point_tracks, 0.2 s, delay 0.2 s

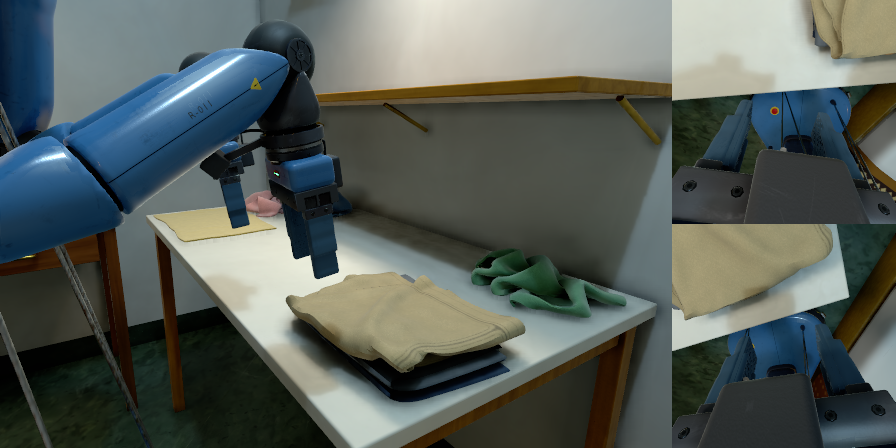R -27 38 522, 14 93 33, 42 25 -87, 60. L -167 -15 735, 16 94 29, 30 24 -93, 60. Base. Camera 350, 0 -97 -25
0: (295.2, 156.9, 0.483)
1: (300.8, 245.1, 0.558)
2: (325.9, 265.9, 0.487)
10: (219.4, 143.4, 0.700)
11: (238.8, 219.4, 0.698)
12: (234.6, 209.1, 0.772)
base: (0.000, 0.000, 0.000)

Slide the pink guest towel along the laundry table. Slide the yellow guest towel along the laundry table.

0: (295.2, 157.0, 0.483)
1: (300.9, 245.2, 0.558)
2: (325.9, 266.0, 0.487)
10: (219.5, 143.5, 0.700)
11: (238.9, 219.4, 0.698)
12: (234.7, 209.1, 0.772)
base: (0.005, 0.011, 0.016)
